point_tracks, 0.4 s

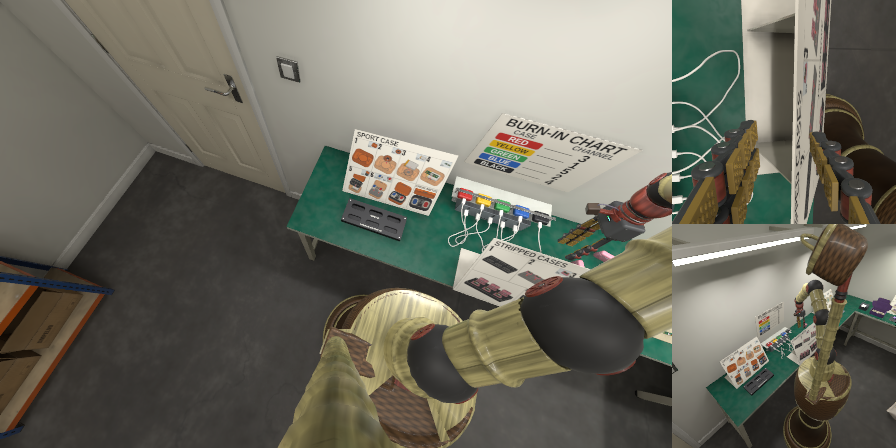R 739 75 798, -7 55 84, -29 79 -54, 45. Base. Camera 1093, 0 -36 -93
0: (607.6, 226.3, 0.698)
1: (568.6, 238.2, 0.816)
2: (572.9, 255.7, 0.780)
base: (0.000, 0.000, 0.000)

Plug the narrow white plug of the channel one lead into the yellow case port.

0: (604.2, 229.2, 0.713)
1: (566.7, 243.2, 0.827)
2: (571.1, 259.6, 0.788)
